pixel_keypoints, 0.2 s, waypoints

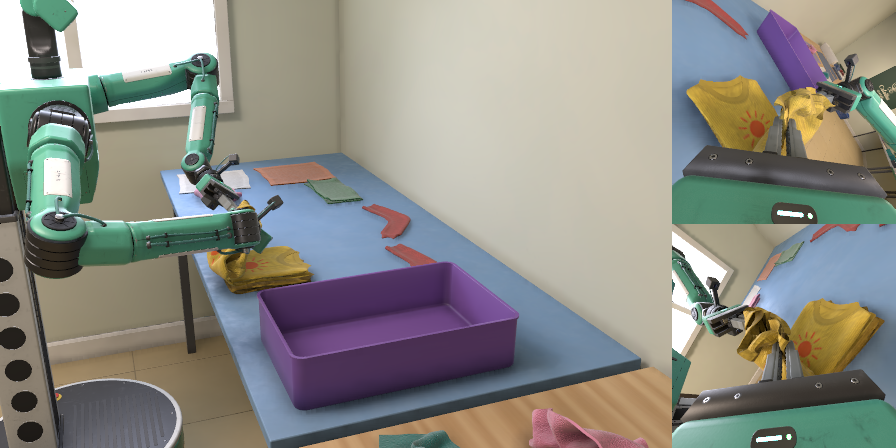R -203 20 1675, -4 4 100, 80 61 0, 7. L -252 -26 1793, 59 59 -55, -46 -31 -83, 7. Base. Camera 740, -2 -94 -34

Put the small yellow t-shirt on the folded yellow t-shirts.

R414509504417511504423519504 L381445501403484505407489502 B500500500
